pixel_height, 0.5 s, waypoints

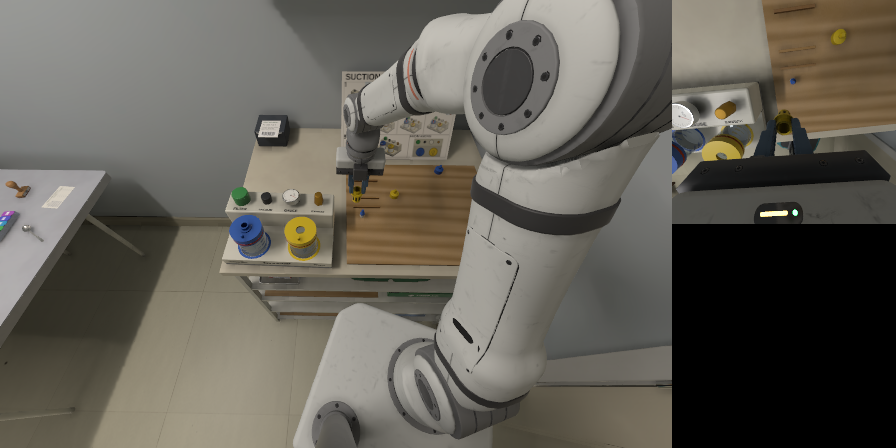R 58 520 446, 1 100 0, 100 -1 -4, 21. Base. Head 20 57. Camera 717, 0 84 54, 100 0 0

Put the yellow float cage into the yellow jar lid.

R295212209500501500479 B500500500
